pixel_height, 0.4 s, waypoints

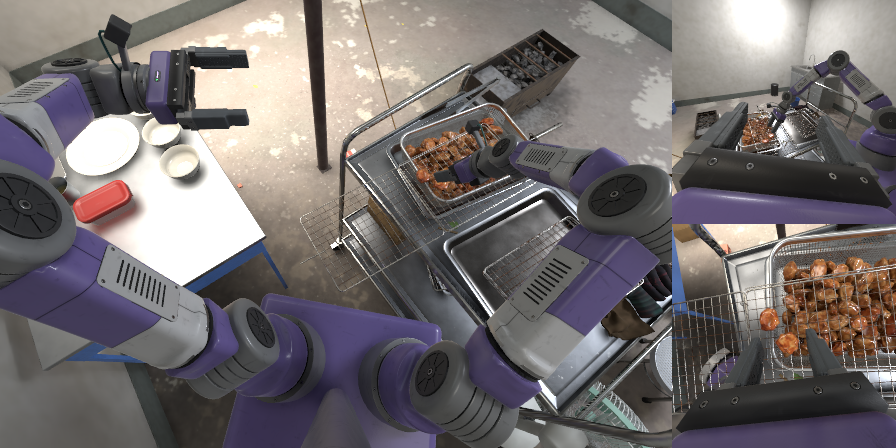R 303 755 485, -26 88 41, 85 0 53, 58. L -145 374 388, 99 7 9, 8 12 -99, 94. Camera 928, 0 92 40, 100 0 0

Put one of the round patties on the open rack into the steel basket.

R444178134501501500500 L239086554
